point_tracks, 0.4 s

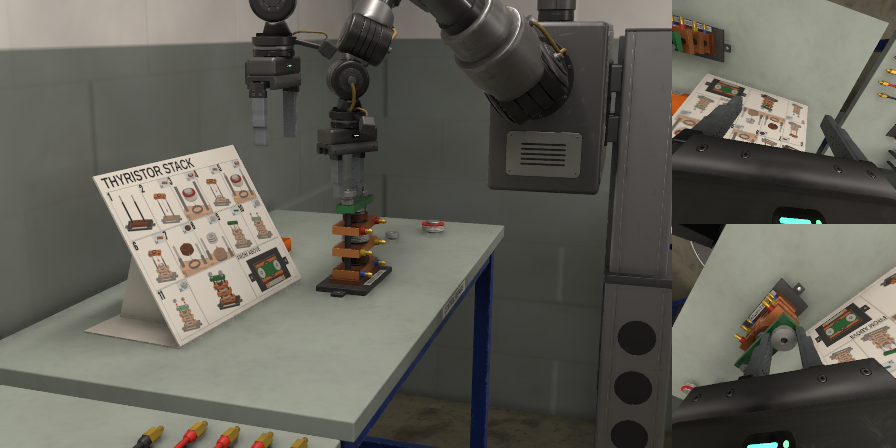R 22 -63 1630, 1 98 22, -80 14 -59, 33. L -95 -143 1367, 1 98 22, -32 21 -92, 110. Base. Camera 487, 0 -98 -22
0: (346.5, 126.4, 1.604)
1: (357.6, 188.1, 1.646)
2: (335.5, 191.3, 1.615)
10: (273.6, 56.0, 1.341)
11: (258.8, 137.7, 1.307)
12: (290.2, 128.5, 1.427)
base: (0.000, 0.000, 0.000)

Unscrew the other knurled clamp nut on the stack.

0: (346.4, 126.4, 1.605)
1: (346.7, 186.5, 1.664)
2: (346.4, 193.0, 1.598)
10: (273.6, 55.9, 1.341)
11: (258.8, 137.6, 1.307)
12: (290.2, 128.4, 1.427)
